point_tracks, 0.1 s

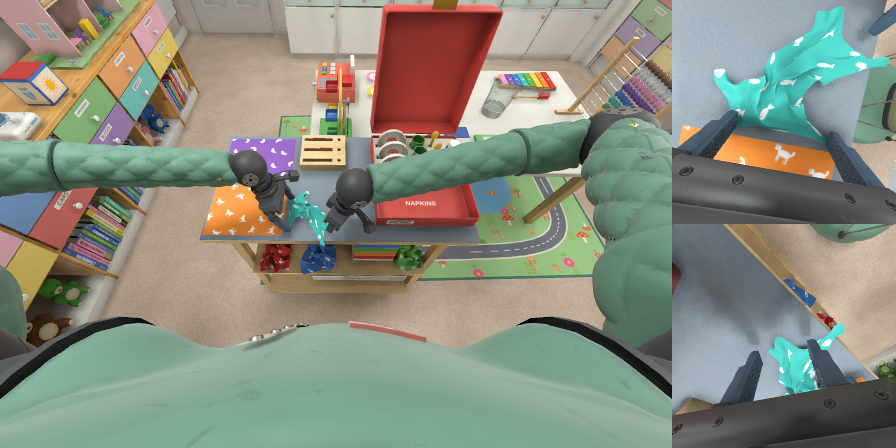R 1 -9 759, -20 33 92, -56 73 -39, 56. L -147 -37 798, 31 47 82, -2 87 -49, 109. Base. Head 0 60. Camera 1453, 0 -49 -87
0: (345.0, 203.7, 0.648)
1: (342.3, 210.8, 0.773)
2: (328.0, 229.7, 0.744)
10: (267.2, 188.5, 0.699)
11: (285.3, 229.3, 0.766)
12: (289.9, 194.1, 0.829)
base: (0.000, 0.000, 0.000)
head: (0.000, 1.051)

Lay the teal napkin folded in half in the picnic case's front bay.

0: (339.0, 208.7, 0.644)
1: (337.8, 214.7, 0.769)
2: (321.4, 231.2, 0.742)
10: (267.9, 190.3, 0.706)
11: (285.6, 230.7, 0.773)
12: (290.1, 195.7, 0.836)
